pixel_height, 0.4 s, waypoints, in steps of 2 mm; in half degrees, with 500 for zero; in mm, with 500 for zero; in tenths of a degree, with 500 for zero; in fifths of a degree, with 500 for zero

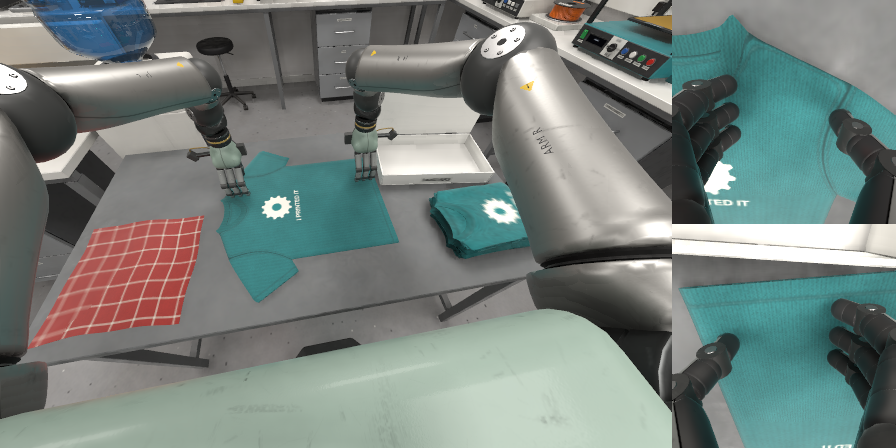R 83 507 581, 1 100 0, 17 0 -98, 72, tips 0 -46 145, 23 44 147, 0 44 147, -23 44 147. L -301 505 511, 0 100 0, -17 0 99, 73, tips 0 46 145, 23 -44 147, 0 -44 147, -23 -44 147. Base. Head -10 55. Camera 1317, 0 82 57, 100 0 0

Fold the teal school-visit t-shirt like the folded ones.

R359169398500500500501t500499500i500501500m500501500r500501500 L241184399500500500500t500500500i500500500m500500500r500500500 B500500500
